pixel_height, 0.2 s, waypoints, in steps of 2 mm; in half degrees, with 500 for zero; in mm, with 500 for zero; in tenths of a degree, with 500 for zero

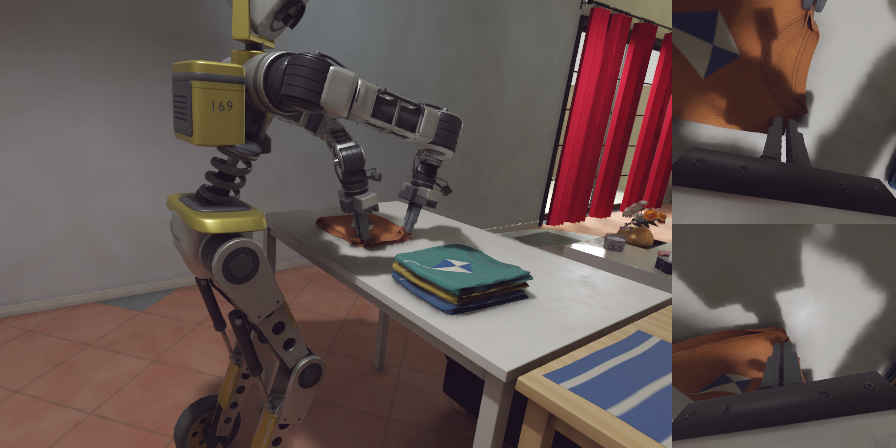R 227 331 1166, -23 96 -15, 54 0 -84, 2. L 94 332 1082, 23 96 15, 54 0 -84, 7. Base. Camera 1130, 2 28 96, 100 -6 0

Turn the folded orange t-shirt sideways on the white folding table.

R408227400500500500517 L363233399500500500515 B500500500
